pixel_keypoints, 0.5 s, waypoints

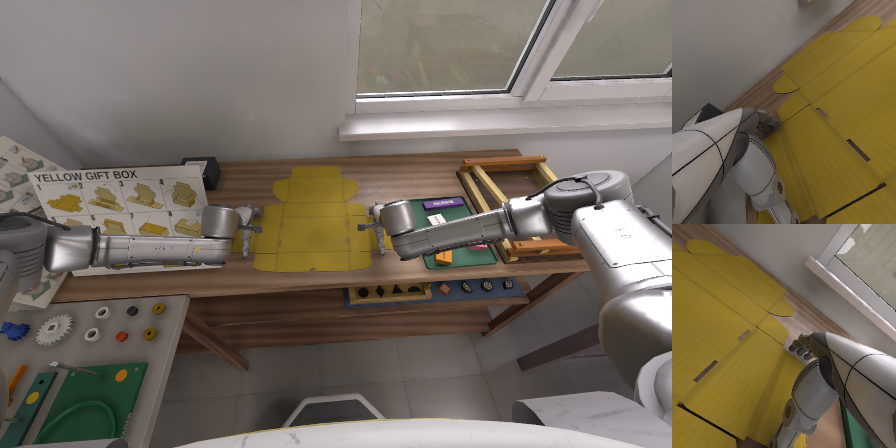R 131 29 878, 0 63 78, -3 -78 63, 104, tips 6 -31 124, 25 131 122, 5 134 122, -11 132 119. L -270 36 873, 0 63 78, 3 78 -63, 104, tips 6 32 123, 25 -131 122, 6 -134 122, -11 -132 118. Base. Camera 703, 0 -63 -78

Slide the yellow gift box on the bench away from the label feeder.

R548498459546559462540510465t500499499i500499500m502495501r500500500 L410505453417566457423516460t500497502i500500500m501504502r500500500 B500500500
